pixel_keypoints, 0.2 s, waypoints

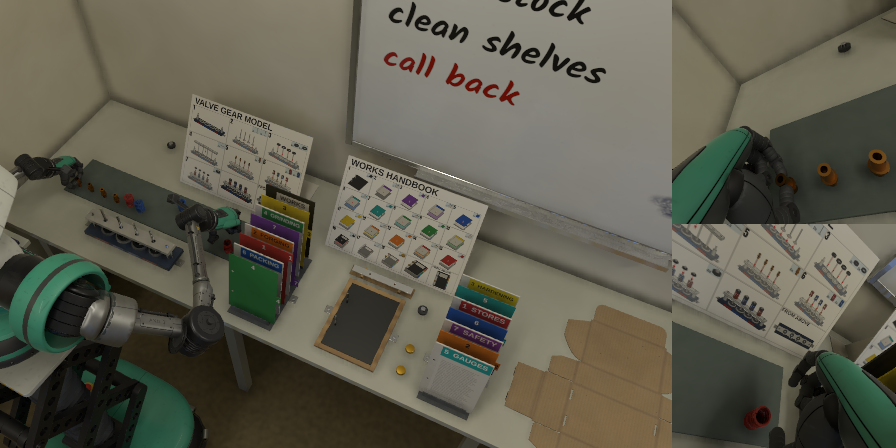R -325 26 1810, -3 59 81, 65 -60 46, 31, tips 16 15 108, 16 79 108, 7 43 74, -10 40 66, -21 39 59. L -838 -138 2007, 12 58 81, -17 81 -56, 2, tips 18 -33 106, 19 -56 108, 6 -43 72, -10 -40 63, -21 -39 57. Base. Camera 1576, 3 -60 -80

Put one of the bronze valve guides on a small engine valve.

R384475500t500500500i500500500m500500500r500500500l500500500 L225398498242437500244433497t500497498i501506497m500500497r500500498l500499498 B500500500
